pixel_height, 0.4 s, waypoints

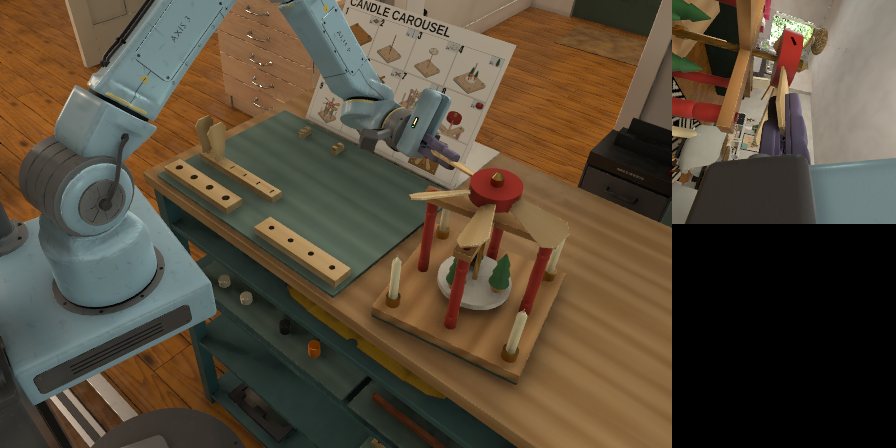R 173 482 710, 60 1 -80, 38 -89 27, 2. Base. Camera 710, 1 65 76, 100 -1 0

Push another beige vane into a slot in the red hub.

R439164229500474500498
